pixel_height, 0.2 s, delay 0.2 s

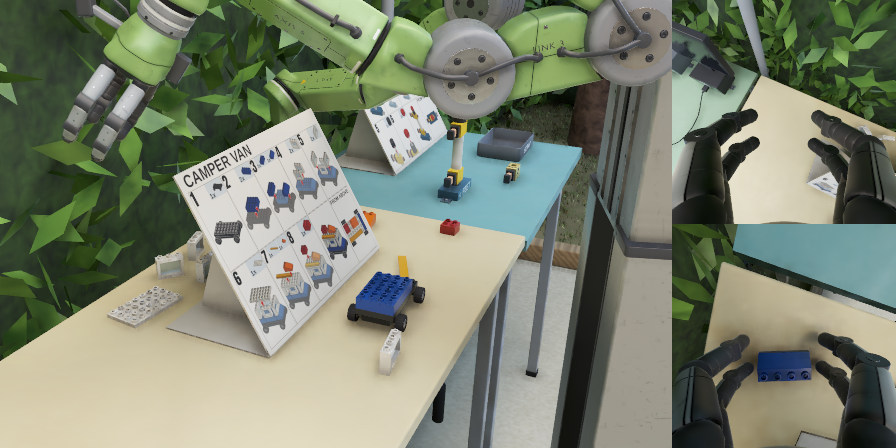R -93 609 1518, 2 99 17, 99 0 -11, 76, tips 18 -46 147, 18 46 147, -18 46 147, -18 -46 147. L -278 251 838, -57 82 2, 4 0 100, 59, tips 18 38 147, 18 -37 147, -18 -37 147, -18 38 147. Base. Camera 629, 0 40 92, 100 0 0

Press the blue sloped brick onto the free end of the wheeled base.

R292198020500500500492t500504500i500496500m500495500r500505500 L097130378500500500501t500500500i500500500m500500500r500500500 B500500500
